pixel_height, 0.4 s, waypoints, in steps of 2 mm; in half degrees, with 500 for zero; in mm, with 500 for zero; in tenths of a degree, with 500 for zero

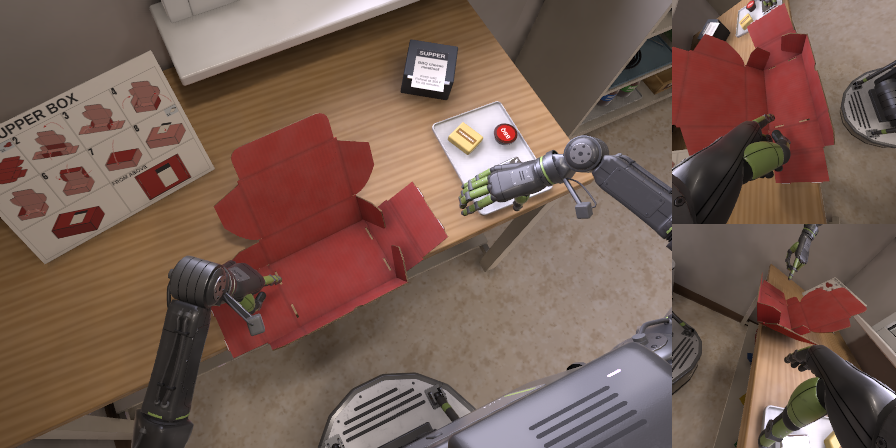R 338 1027 460, -13 99 -1, -99 -13 -10, 96, tips 15 -12 123, 21 106 124, 4 106 125, -12 107 121, -28 105 102. L -170 967 224, -24 92 -30, -58 -38 -72, 0, tips 32 -82 88, 26 -139 102, 6 -49 111, -12 -47 109, -24 -52 109. Base. Camera 1885, 1 92 38, 100 -1 0

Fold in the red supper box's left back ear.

R480207452502500487481t500514501i500487501m500490500r500488500l500492505 L229310454498502501500t507500497i500496494m499514485r502514486l505517492 B500500500
